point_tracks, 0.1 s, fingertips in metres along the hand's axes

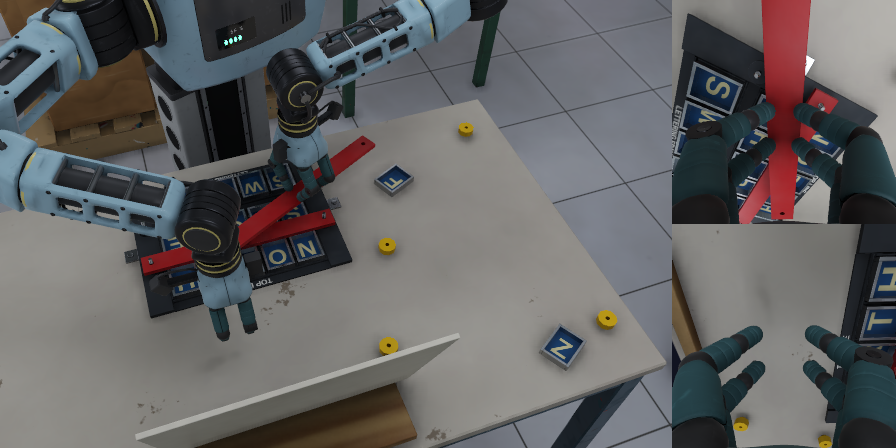R -149 130 952, 1 63 78, -32 -74 59, 36, tips 19 -26 131, 19 26 131, -19 26 131, -19 -26 131. L -55 -66 1110, 1 62 78, 71 54 -44, 15, tips 19 16 128, 19 -15 129, -19 -15 129, -19 15 129. Base. Camera 900, 0 -63 -78
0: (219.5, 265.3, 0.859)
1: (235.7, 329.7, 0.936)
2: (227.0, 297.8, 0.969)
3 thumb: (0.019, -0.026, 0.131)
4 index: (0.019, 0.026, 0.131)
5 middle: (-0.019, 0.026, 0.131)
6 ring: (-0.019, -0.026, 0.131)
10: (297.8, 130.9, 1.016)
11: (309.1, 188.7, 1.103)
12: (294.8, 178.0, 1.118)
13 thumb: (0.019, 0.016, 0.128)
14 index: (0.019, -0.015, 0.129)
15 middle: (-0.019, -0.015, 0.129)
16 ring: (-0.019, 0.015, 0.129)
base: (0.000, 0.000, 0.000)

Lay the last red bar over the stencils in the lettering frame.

0: (219.6, 265.1, 0.859)
1: (235.8, 329.6, 0.936)
2: (227.2, 297.7, 0.969)
5 middle: (-0.019, 0.027, 0.131)
6 ring: (-0.019, -0.027, 0.131)
10: (249.6, 131.8, 1.019)
11: (260.0, 187.9, 1.107)
12: (254.6, 180.2, 1.118)
13 thumb: (0.019, -0.006, 0.117)
14 index: (0.019, 0.022, 0.104)
15 middle: (-0.019, 0.020, 0.105)
16 ring: (-0.019, -0.023, 0.103)
